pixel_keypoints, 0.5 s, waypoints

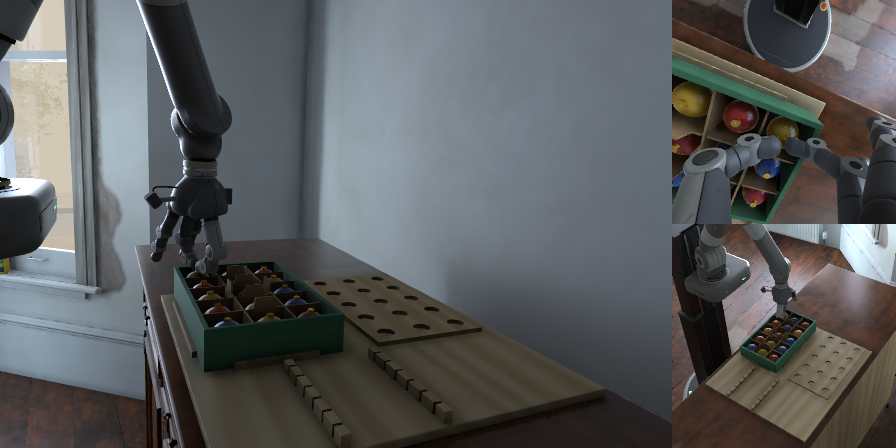R -259 84 925, -8 98 20, -69 -20 69, 3, tips 0 -16 158, 30 111 168, 0 11 160, -30 111 167. Base. Camera 1277, 5 -98 -17

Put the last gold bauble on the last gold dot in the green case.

R364473499364569502360565497t500501500i500500500m500499500r500500500 B500500500
